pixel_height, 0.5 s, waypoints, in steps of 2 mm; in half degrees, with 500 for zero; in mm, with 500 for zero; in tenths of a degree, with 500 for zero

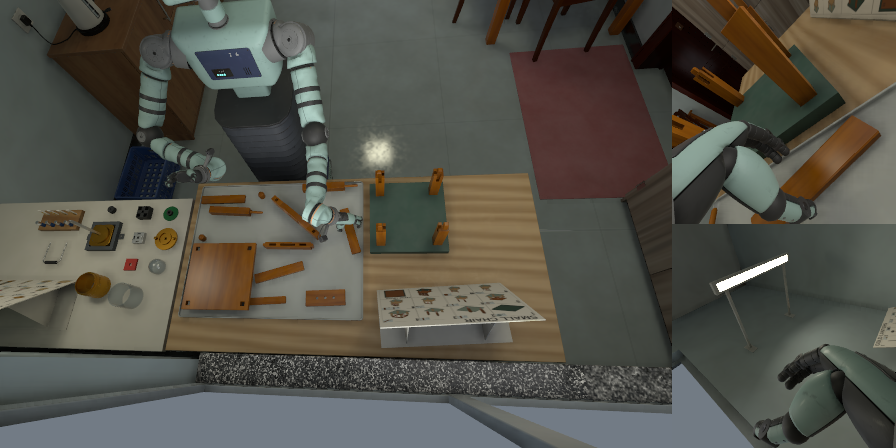R -603 895 532, 39 -64 -67, -92 -31 -23, 48, tips 12 9 105, 17 69 106, 3 70 106. L -93 1185 462, 0 100 0, -97 0 -25, 54, tips 13 -6 105, 18 -73 106, 3 -73 105. Base. Camera 2007, -11 92 37, 99 12 0

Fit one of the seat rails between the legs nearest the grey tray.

R180180556t500499500i500500500m500500500 L349229398500500500501t500500500i500500500m500500500 B500500500
